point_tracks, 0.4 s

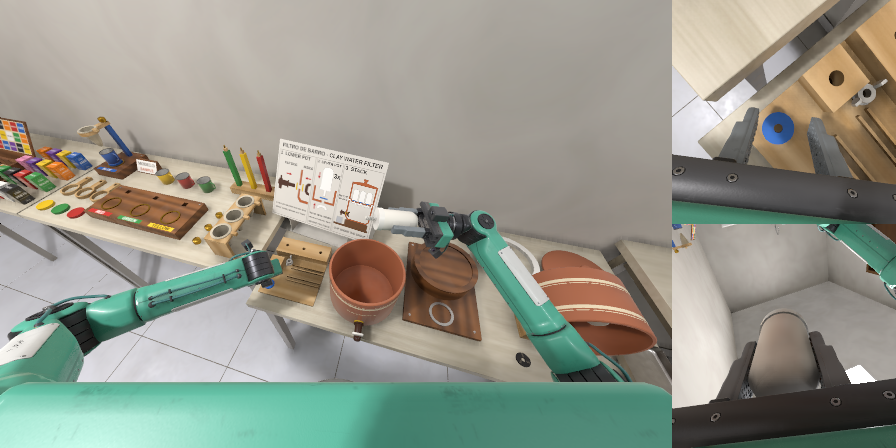R 141 -8 536, -99 -9 -12, 2 72 -69, 49. L -245 183 790, -18 32 93, 91 -31 29, 49. Base. Head 0 48. Camera 768, 0 -67 -75
0: (440.4, 223.9, 0.551)
1: (390.9, 209.7, 0.560)
2: (396.7, 230.3, 0.513)
10: (261.3, 270.5, 0.679)
11: (275.1, 271.2, 0.800)
12: (255.8, 278.5, 0.781)
base: (0.000, 0.000, 0.000)
head: (0.000, 0.838)

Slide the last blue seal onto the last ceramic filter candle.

0: (440.4, 223.9, 0.551)
1: (391.3, 211.0, 0.556)
2: (396.3, 228.6, 0.516)
10: (262.0, 275.0, 0.689)
11: (275.7, 274.8, 0.810)
12: (256.6, 282.0, 0.791)
